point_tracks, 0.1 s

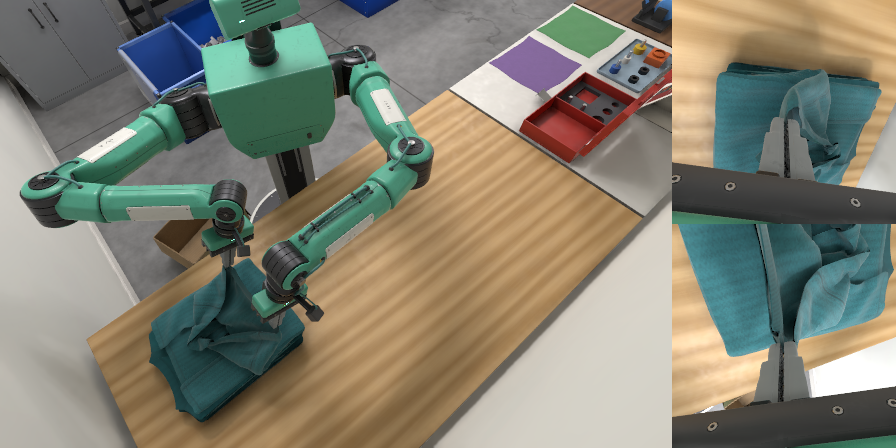R -269 91 993, -20 67 71, -74 37 -56, 2. L -137 219 903, -20 68 71, -75 36 -56, 2. Base. Camera 1900, -7 -51 -86
0: (227.4, 227.5, 0.908)
1: (230.8, 257.8, 0.999)
2: (222.9, 261.4, 0.987)
10: (280.2, 290.2, 0.818)
11: (270.6, 322.2, 0.897)
12: (278.7, 317.4, 0.909)
base: (0.000, 0.000, 0.000)

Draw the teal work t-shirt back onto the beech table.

0: (224.5, 227.8, 0.907)
1: (227.9, 258.3, 0.998)
2: (220.3, 261.7, 0.986)
10: (276.6, 291.6, 0.817)
11: (267.5, 323.3, 0.896)
12: (275.1, 318.9, 0.907)
base: (-0.002, 0.001, 0.011)
